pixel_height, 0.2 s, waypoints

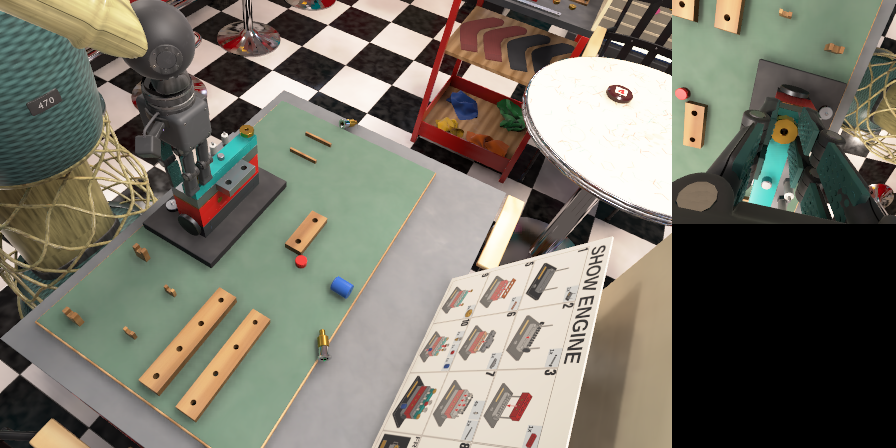R -179 542 485, 0 100 0, -85 0 53, 21. Base. Camera 724, 8 80 60, 100 -10 0

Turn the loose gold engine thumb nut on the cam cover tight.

R189173183499536500479 B500500500
